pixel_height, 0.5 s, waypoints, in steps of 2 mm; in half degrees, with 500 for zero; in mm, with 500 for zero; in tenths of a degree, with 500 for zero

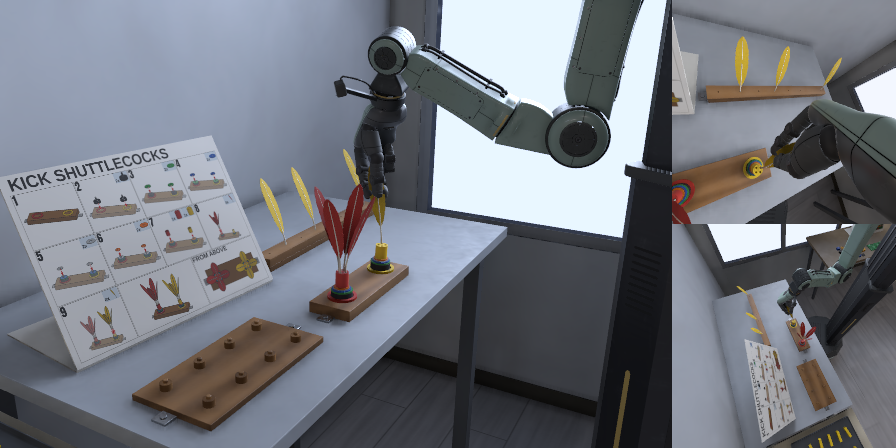R 78 333 1229, 11 95 -31, -21 33 92, 0, tips 20 46 149, 33 60 150, 2 61 150, -13 52 67. Base. Camera 1344, 0 31 95, 100 -1 0

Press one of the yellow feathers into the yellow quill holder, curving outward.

R373192502499490502501t504532487i494486494m505486492r500500500 B500500500
